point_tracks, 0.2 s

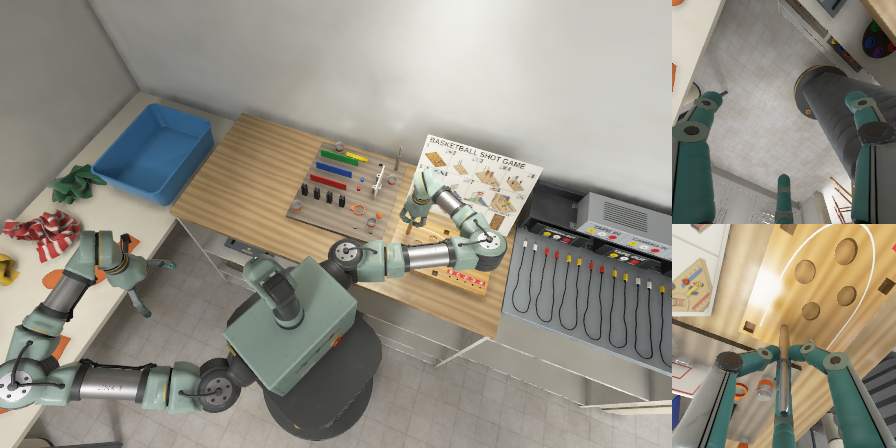R 281 -14 1321, 0 48 88, -44 79 -43, 10, tips 0 -13 146, 12 7 146, -11 6 146. L -524 169 992, 0 49 87, 71 -62 34, 142, tips 0 82 147, 71 -41 147, -71 -41 147. Base. Camera 1277, 0 -49 -87
0: (417.9, 201.8, 1.216)
1: (412.6, 215.9, 1.328)
2: (409.8, 222.4, 1.315)
3: (0.000, -0.013, 0.146)
4: (0.012, 0.007, 0.146)
5: (-0.011, 0.006, 0.146)
10: (123.2, 267.7, 0.887)
11: (171.0, 264.8, 1.020)
12: (118.9, 304.5, 0.964)
13: (0.000, 0.082, 0.147)
14: (0.071, -0.041, 0.147)
15: (-0.071, -0.041, 0.147)
base: (0.000, 0.000, 0.000)

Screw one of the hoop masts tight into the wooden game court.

0: (418.3, 201.6, 1.215)
1: (414.0, 217.9, 1.322)
2: (409.4, 220.1, 1.318)
3: (0.000, -0.001, 0.139)
4: (-0.004, -0.002, 0.136)
5: (0.006, -0.003, 0.135)
10: (123.2, 268.0, 0.887)
11: (171.0, 265.0, 1.019)
12: (118.9, 304.7, 0.964)
